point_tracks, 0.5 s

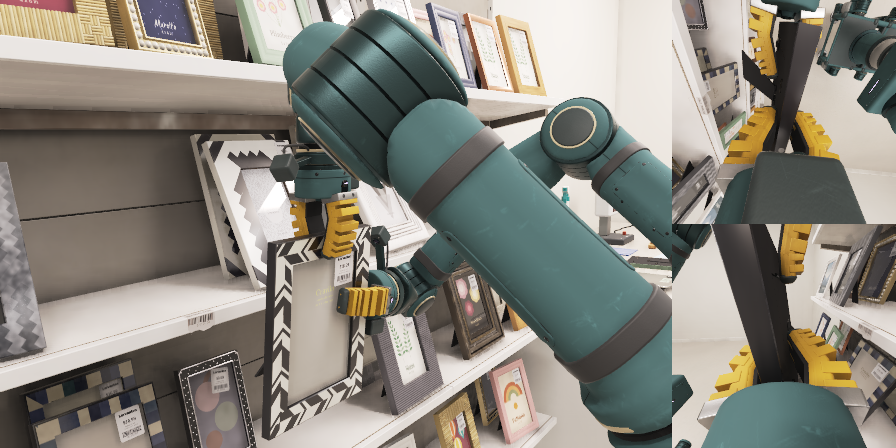R 3 98 820, -58 -3 -82, -80 -15 57, 7. L -15 29 775, 2 99 13, 78 6 -62, 11. Camera 1376, -2 -99 -13
0: (383.8, 291.6, 0.918)
1: (345.6, 299.7, 0.812)
2: (329.1, 295.2, 0.828)
10: (320.8, 149.4, 0.759)
11: (332.9, 247.2, 0.766)
12: (313.7, 245.0, 0.785)

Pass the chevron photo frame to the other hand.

0: (383.2, 290.6, 0.917)
1: (344.5, 299.1, 0.811)
2: (328.7, 294.8, 0.826)
10: (320.0, 147.5, 0.758)
11: (330.3, 245.2, 0.766)
12: (314.7, 243.5, 0.782)
